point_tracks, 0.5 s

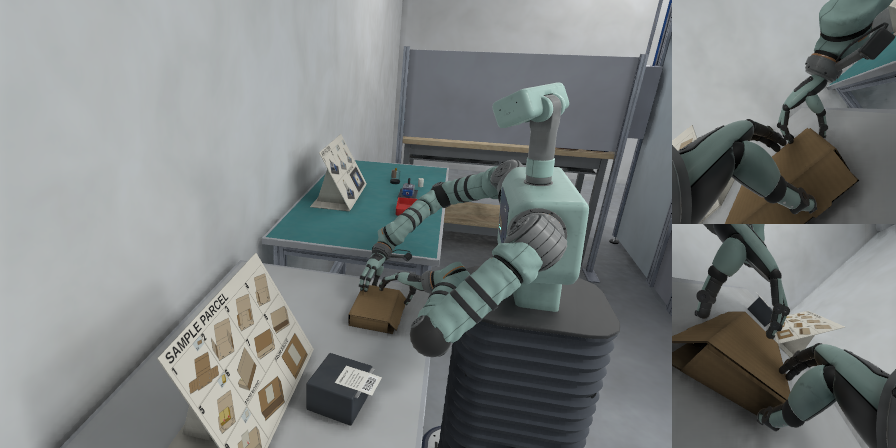R 103 200 1483, -26 97 0, -46 -13 -88, 50, tips 13 8 105, 18 71 105, 4 71 105. L 175 208 1418, -42 68 60, 84 55 -4, 70, tips 13 2 105, 18 -80 105, 4 -81 105. Base. Camera 787, 2 -92 -38
0: (378.0, 249.8, 1.484)
1: (372.4, 287.1, 1.514)
2: (363.4, 286.9, 1.452)
3: (0.013, 0.008, 0.105)
4: (0.018, 0.071, 0.105)
5: (0.004, 0.071, 0.105)
10: (414.7, 267.8, 1.346)
11: (406.6, 301.3, 1.416)
12: (381.2, 284.6, 1.420)
13: (0.013, 0.002, 0.105)
14: (0.018, -0.080, 0.105)
15: (0.004, -0.081, 0.105)
base: (0.000, 0.000, 0.000)

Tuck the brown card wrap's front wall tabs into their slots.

0: (377.2, 252.5, 1.486)
1: (371.5, 289.5, 1.512)
2: (364.3, 289.9, 1.464)
4: (0.018, 0.070, 0.105)
5: (0.004, 0.056, 0.104)
10: (414.3, 271.0, 1.349)
11: (404.9, 303.7, 1.420)
12: (381.2, 287.4, 1.423)
13: (0.013, -0.001, 0.105)
14: (0.018, -0.077, 0.106)
15: (0.004, -0.078, 0.105)
